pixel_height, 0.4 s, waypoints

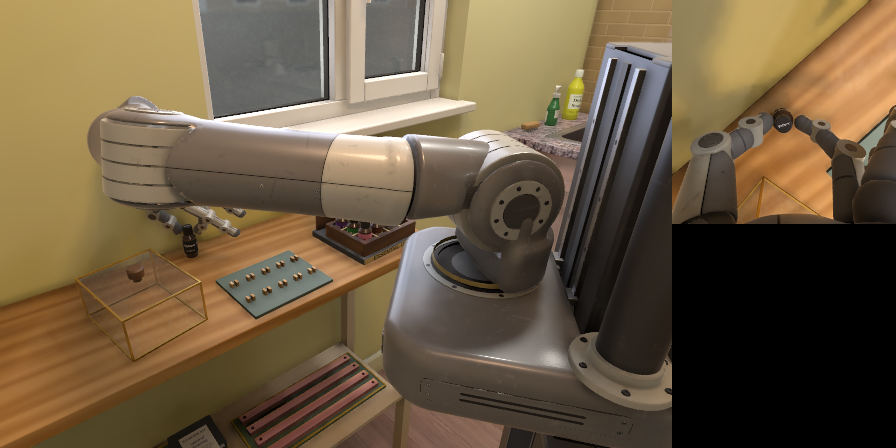R -350 464 907, 8 94 34, 99 -5 -9, 27, tips 0 -26 176, 30 125 157, 0 24 178, -30 124 157. Base. Camera 543, 0 45 89, 100 1 0

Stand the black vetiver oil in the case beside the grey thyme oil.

R186226078500500500476t500510498i500497502m500485496r500498502 B500500500
